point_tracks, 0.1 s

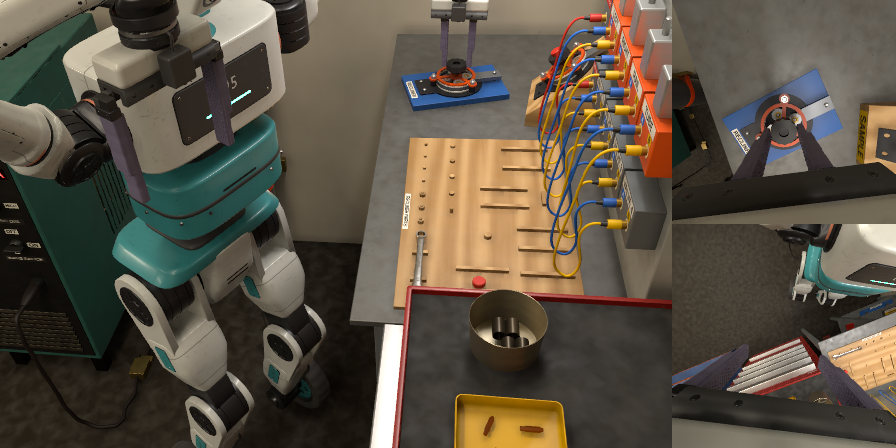R -187 -77 866, 7 75 66, 63 -54 55, 128. L 296 -401 1733, 6 75 66, 98 9 -20, 48. Base. Camera 954, -7 -75 -66
0: (159.8, 73.3, 0.787)
1: (134.7, 191.7, 0.826)
2: (225.8, 131.6, 0.907)
10: (458.5, 13.2, 1.654)
11: (469.9, 60.1, 1.727)
12: (441.9, 58.7, 1.740)
base: (0.000, 0.000, 0.000)

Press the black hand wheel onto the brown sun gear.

0: (159.5, 73.8, 0.787)
1: (134.6, 192.2, 0.825)
2: (225.6, 132.0, 0.907)
10: (459.2, 14.5, 1.622)
11: (467.7, 62.0, 1.697)
12: (445.5, 61.0, 1.707)
base: (0.000, 0.000, 0.001)
